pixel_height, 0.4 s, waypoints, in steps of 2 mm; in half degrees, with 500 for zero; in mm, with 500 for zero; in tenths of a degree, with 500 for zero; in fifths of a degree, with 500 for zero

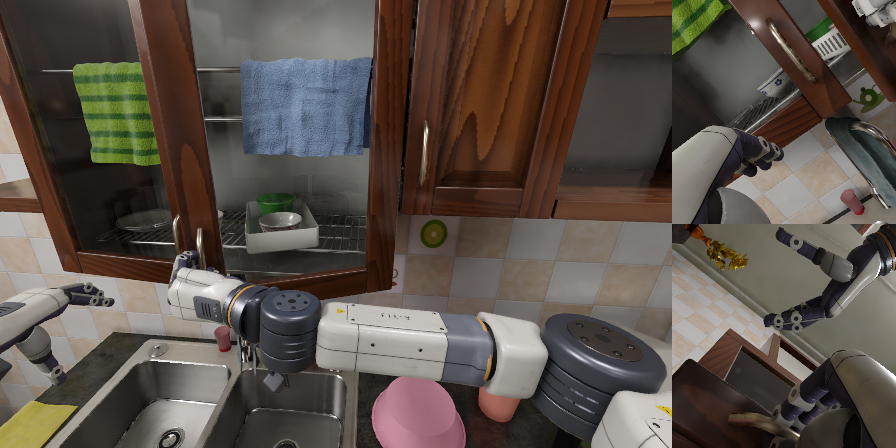R -215 253 434, -33 0 94, -94 0 -33, 0, tips 15 38 125, 21 51 126, 4 49 125, -13 50 122, -27 55 109. L -391 328 377, 5 87 50, -9 50 -86, 96, tips 15 12 123, 21 -106 124, 4 -106 125, -13 -107 122, -28 -104 102. Base. Head 6 21. Camera 1636, 0 35 94, 100 0 0

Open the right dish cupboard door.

R205293692500486500500t504533483i498481491m501492496r501495498l500498500 L082335654500500500500 B500500500 E499499
